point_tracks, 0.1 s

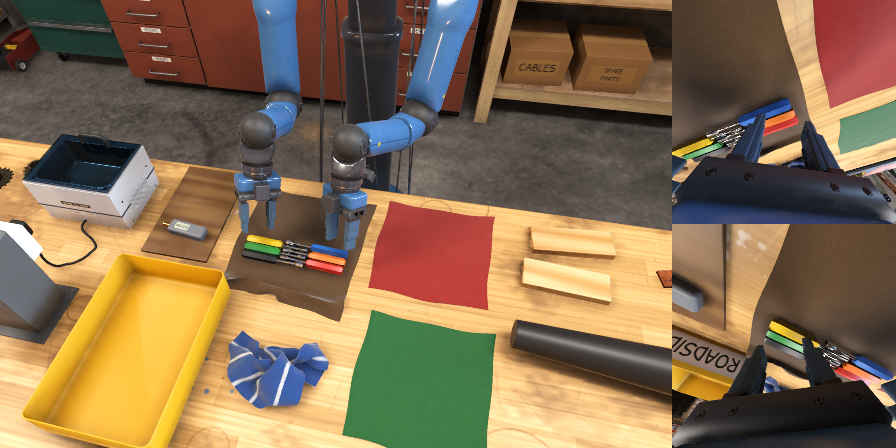R -182 2 1106, -7 90 43, 92 -11 38, 50. L 10 34 1072, -8 90 44, 66 38 -65, 50. Camera 1799, -4 -62 -78
0: (256.5, 174.8, 1.054)
1: (241.5, 225.4, 1.092)
2: (271.0, 222.0, 1.119)
10: (344.2, 188.4, 1.020)
11: (350.0, 244.3, 1.050)
12: (329.3, 232.0, 1.095)

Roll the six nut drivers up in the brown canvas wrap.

0: (258.2, 172.0, 1.066)
1: (242.7, 221.3, 1.107)
2: (272.7, 220.0, 1.126)
10: (345.4, 185.3, 1.034)
11: (352.4, 240.0, 1.066)
12: (328.4, 229.5, 1.104)
